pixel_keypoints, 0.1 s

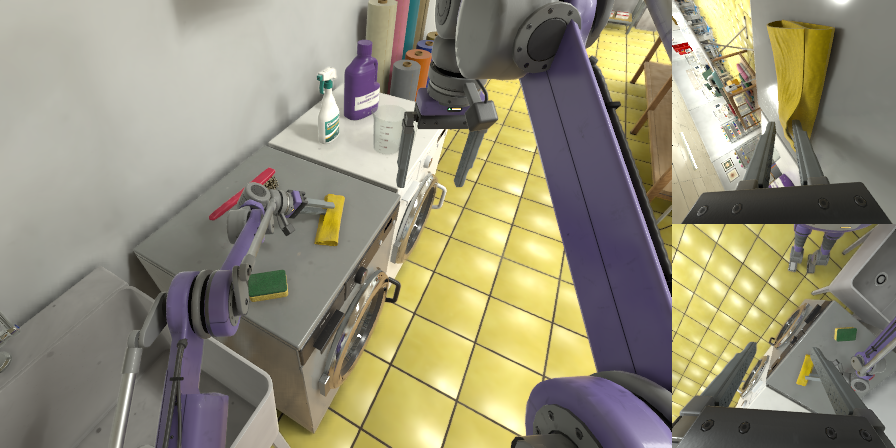R 147 -71 533, 0 68 73, -100 1 -1, 80. L -26 -46 1031, 78 6 62, -55 53 64, 24. Camera 1609, 0 -68 -73

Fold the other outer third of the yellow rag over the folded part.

R611324501 L456470500
